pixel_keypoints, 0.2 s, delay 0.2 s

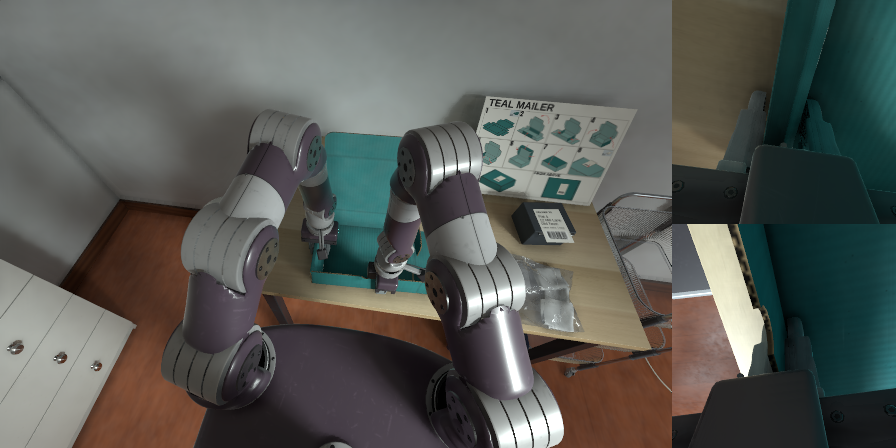R 124 174 814, -1 58 82, 10 -81 58, 8. L -48 74 879, -5 55 83, 99 10 -1, 31. Base. Camera 1534, 0 -55 -83

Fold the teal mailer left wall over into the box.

R550564501544599503544590497 L482503500487536501475533499
